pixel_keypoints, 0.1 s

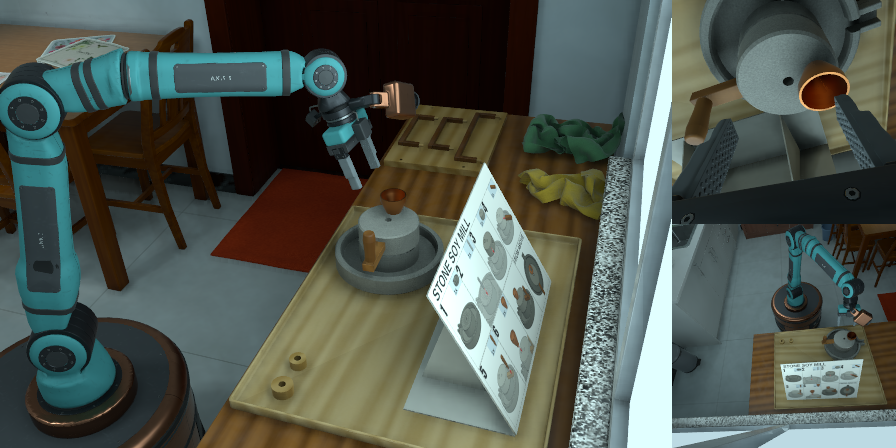R 59 -106 1501, 38 84 40, 45 -54 71, 78. Camera 1759, -7 -83 -56

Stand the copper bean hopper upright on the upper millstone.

R475347512499434495520400495
